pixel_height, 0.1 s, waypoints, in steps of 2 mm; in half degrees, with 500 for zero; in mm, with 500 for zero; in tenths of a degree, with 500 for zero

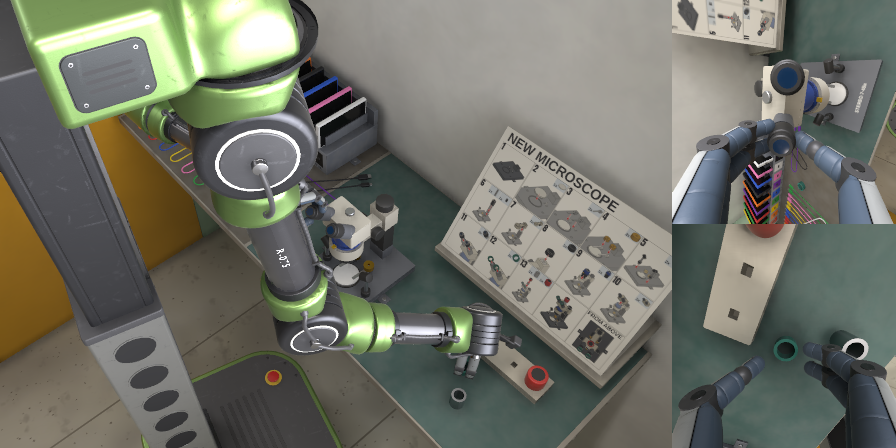R 263 1218 631, 0 100 0, -32 0 -95, 41, tips 0 -30 145, 12 29 146, -12 29 146. L -52 1003 832, 57 67 48, -51 75 -43, 20, tips 0 18 144, 12 -18 146, -12 -19 146. Base. Camera 1991, 0 78 63, 100 0 0

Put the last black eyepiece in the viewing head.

R466358380500499500499t500500500i500500500m500500500 L311213494500499500486t500497499i500503499m500503499 B500500500
